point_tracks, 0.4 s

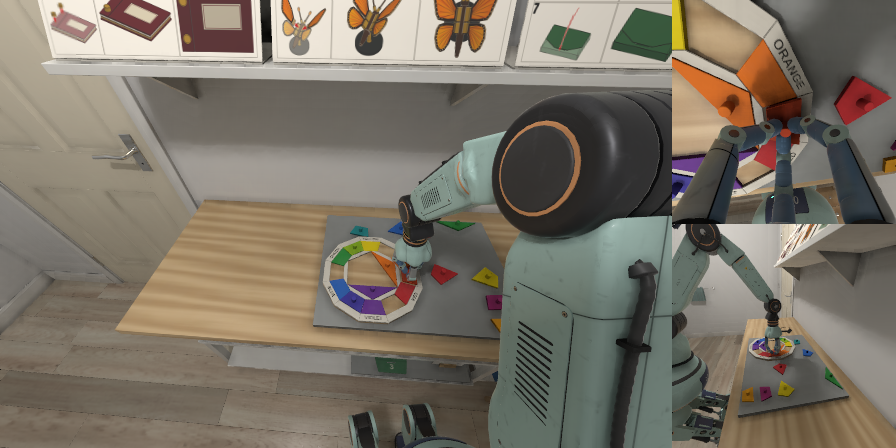R 216 141 705, 12 69 71, 81 34 -48, 7, tips 0 -11 146, 12 6 146, -9 5 146. Base. Camera 660, 0 -69 -72
0: (412.4, 245.1, 0.619)
1: (403.8, 268.6, 0.711)
2: (412.6, 272.6, 0.698)
3: (0.000, -0.011, 0.146)
4: (0.012, 0.006, 0.146)
5: (-0.009, 0.005, 0.146)
base: (0.000, 0.000, 0.000)

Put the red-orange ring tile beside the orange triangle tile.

0: (411.9, 245.7, 0.621)
1: (403.5, 269.7, 0.711)
2: (409.9, 272.7, 0.702)
3: (0.000, -0.001, 0.141)
4: (-0.001, -0.001, 0.139)
5: (0.004, -0.002, 0.139)
